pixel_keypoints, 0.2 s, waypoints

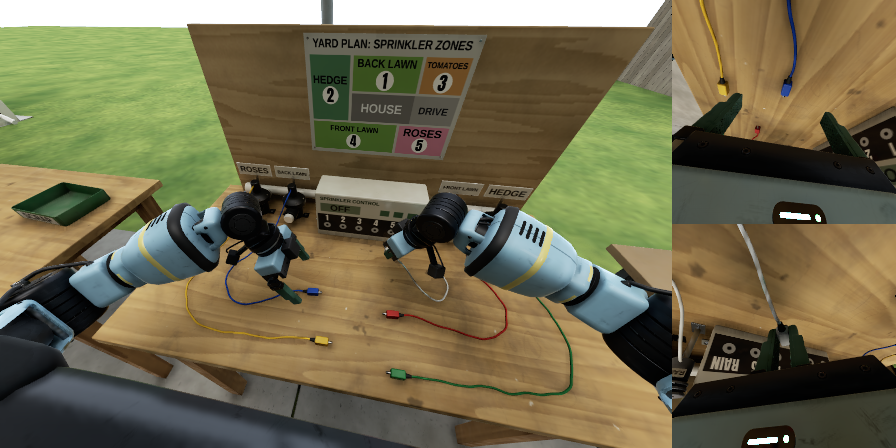R 149 75 594, -21 42 88, -84 38 -38, 15. L -86 125 537, 41 68 61, 6 -69 72, 110. Base. Camera 544, 0 -72 -69

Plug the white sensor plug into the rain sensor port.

R582514503563536501557539513 L434530500 B500500500
